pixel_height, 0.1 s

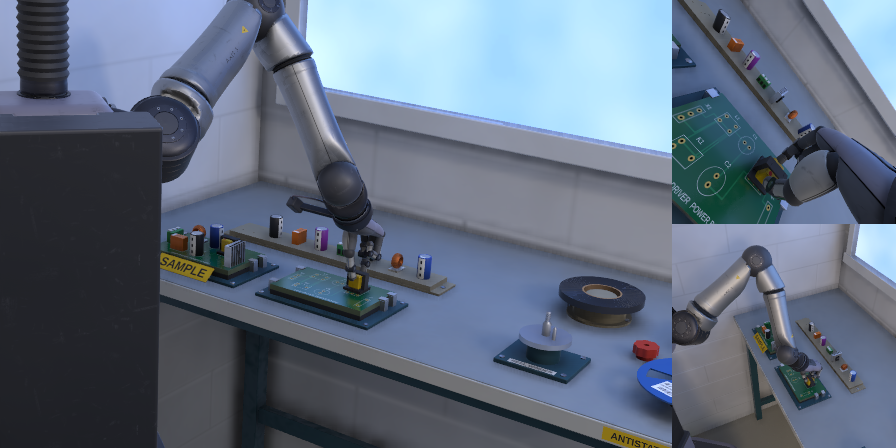R 79 654 1754, 0 100 0, 54 0 84, 12, tips 13 22 104, 13 56 105, 5 38 52, -9 36 47. Base. Camera 715, 2 31 95, 100 -6 0

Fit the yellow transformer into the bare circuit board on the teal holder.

R357271059500500500488t501511497i502490497m500500500r500500500 B500500500
